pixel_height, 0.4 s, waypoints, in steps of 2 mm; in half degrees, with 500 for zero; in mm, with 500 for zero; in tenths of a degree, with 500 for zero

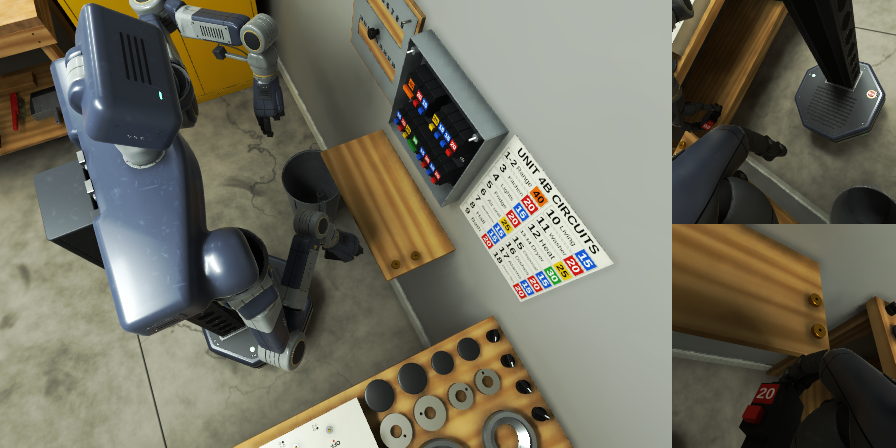R 43 1071 371, -17 98 1, 98 17 -4, 68, tips 18 5 125, 23 88 125, 6 88 125, -10 43 56, -22 42 51. L -162 854 700, 4 92 39, 3 -39 92, 96, tips 15 13 123, 24 -101 126, 6 -106 125, -10 -40 66, -22 -39 60. Base. Camera 1989, 3 92 39, 100 -3 0

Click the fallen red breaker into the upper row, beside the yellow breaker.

R338247464500500500486t506566473i498463493m500467491r501499500l500500500 L267108573500501500500t500501500i500496498m500500500r500500499l501499499 B500500500
